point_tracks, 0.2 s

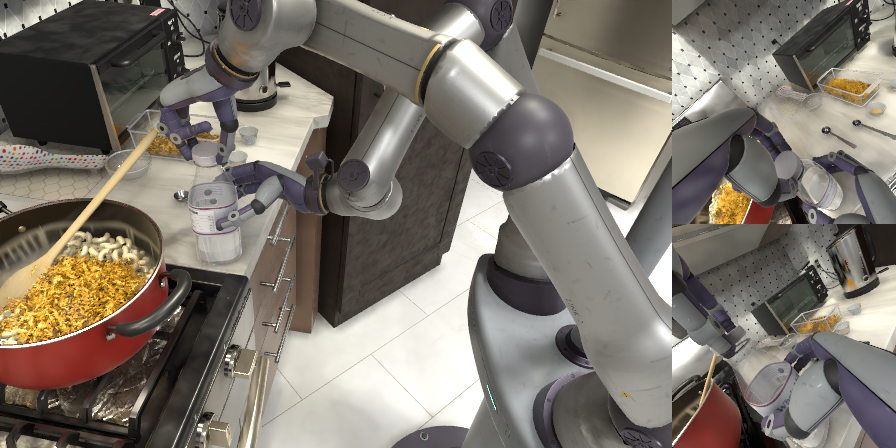R -186 -29 782, -89 46 -8, -38 -61 70, 63, tips 17 8 137, 26 88 138, 6 87 138, -15 85 134. L -187 -106 710, -5 75 66, 94 27 -23, 33, tips 14 -26 137, 25 -76 137, 6 -75 138, -11 -28 71. Camera 579, 6 -77 -64
0: (285.4, 170.7, 0.792)
1: (223.6, 220.3, 0.753)
2: (212.5, 190.0, 0.811)
3: (0.017, 0.008, 0.137)
4: (0.026, 0.088, 0.138)
5: (0.006, 0.087, 0.138)
6: (-0.015, 0.085, 0.134)
10: (194.1, 70.2, 0.631)
11: (221.6, 154.1, 0.704)
12: (189.3, 145.5, 0.716)
13: (0.014, -0.026, 0.137)
14: (0.025, -0.076, 0.137)
15: (0.006, -0.075, 0.138)
16: (-0.011, -0.028, 0.071)

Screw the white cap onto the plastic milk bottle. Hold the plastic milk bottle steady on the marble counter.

0: (285.4, 170.6, 0.792)
1: (222.4, 217.2, 0.758)
2: (213.5, 192.5, 0.806)
3: (0.019, 0.019, 0.137)
4: (0.027, 0.083, 0.138)
5: (0.004, 0.083, 0.138)
6: (-0.016, 0.083, 0.134)
10: (193.8, 72.8, 0.633)
11: (216.7, 155.0, 0.708)
12: (193.9, 149.0, 0.716)
13: (0.020, -0.049, 0.131)
14: (0.024, -0.063, 0.134)
15: (0.007, -0.066, 0.135)
